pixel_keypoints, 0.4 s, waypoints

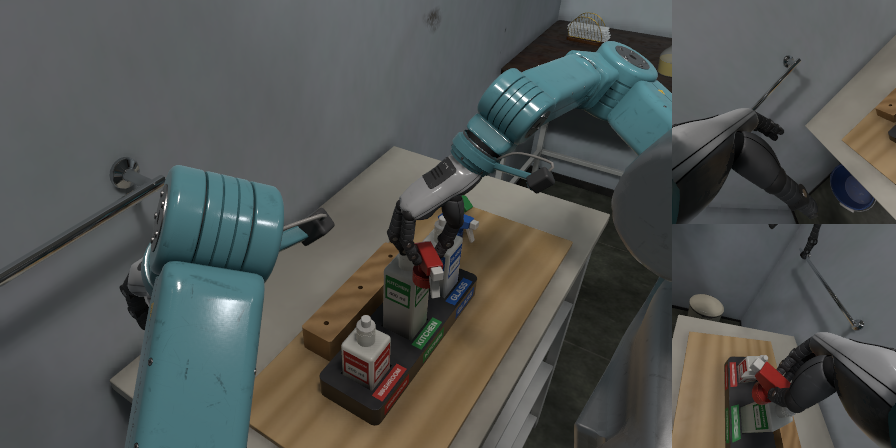R 123 38 768, 5 79 62, -98 14 -10, 16, tips 15 30 124, 21 61 125, 5 62 125. L -135 109 528, 4 79 62, 76 38 -53, 96, tips 15 12 123, 21 -106 124, 4 -106 125. Base. Camera 764, -4 -79 -62

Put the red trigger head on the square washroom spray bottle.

R531476481539581484525587482t503525490i499483493m500492497 L326526500397720500319630500 B500500500
